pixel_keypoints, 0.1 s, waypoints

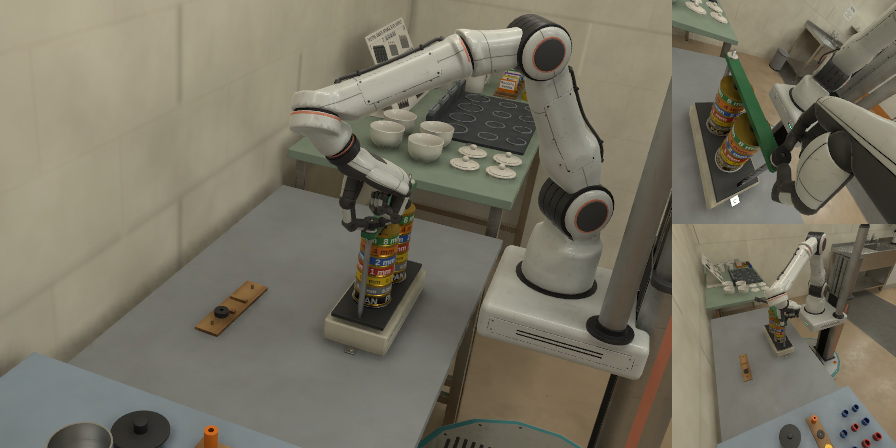R 73 11 1473, -4 87 48, 94 -13 32, 10, tips 20 44 154, 25 88 156, 9 64 89, -15 61 79, -31 59 72. Base. Camera 1688, 9 -89 -45

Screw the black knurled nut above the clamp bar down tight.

R540423500531507501540505499t512516494i502488495m500500500r500500500l501499501 B501500500
